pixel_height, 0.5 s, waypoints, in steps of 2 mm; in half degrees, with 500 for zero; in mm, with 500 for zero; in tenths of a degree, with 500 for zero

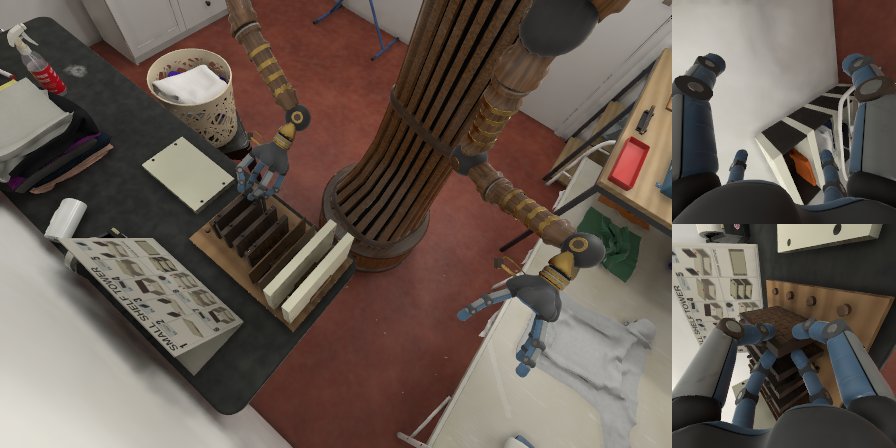R -183 950 565, -51 57 -64, 80 58 -13, 40, tips 0 -30 179, 30 0 179, 0 30 179, -30 0 179. L 475 803 104, -56 57 -60, -3 70 71, 195, tips 0 110 179, 110 0 179, 0 -110 179, -110 0 179. Base. Camera 1803, 9 90 44, 99 -10 0

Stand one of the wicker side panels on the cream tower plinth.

R248193423500500500500t500500500i500500500m500500500r500500500 L493335500500500500500m500500500
